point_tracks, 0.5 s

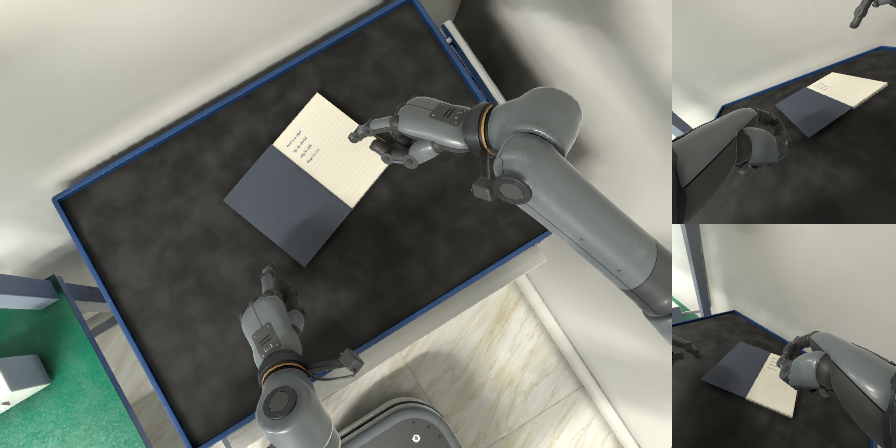R 81 -88 851, -32 40 86, -76 -65 2, 0, tips 35 77 94, 29 110 121, 6 40 65, -13 38 60. L -67 122 921, 20 -9 98, 64 77 -6, 0, tips 35 -78 94, 30 -110 121, 6 -40 65, -13 -38 59. Camera 1926, 0 -16 -99
0: (433.7, 110.9, 0.748)
1: (399.1, 164.3, 0.851)
2: (388.1, 154.9, 0.851)
3: (0.035, 0.077, 0.094)
4: (0.029, 0.110, 0.121)
5: (0.006, 0.040, 0.065)
6: (-0.013, 0.038, 0.060)
10: (265.6, 324.6, 0.804)
11: (294.6, 309.6, 0.920)
12: (286.1, 299.3, 0.922)
13: (0.035, -0.078, 0.094)
14: (0.030, -0.110, 0.121)
15: (0.006, -0.040, 0.065)
16: (-0.013, -0.038, 0.059)

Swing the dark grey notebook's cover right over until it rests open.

0: (433.8, 110.9, 0.749)
1: (399.2, 164.2, 0.851)
2: (388.2, 154.8, 0.852)
3: (0.036, 0.077, 0.095)
4: (0.030, 0.110, 0.121)
6: (-0.013, 0.037, 0.060)
10: (279.7, 350.8, 0.738)
11: (305.9, 334.7, 0.856)
12: (296.7, 323.5, 0.857)
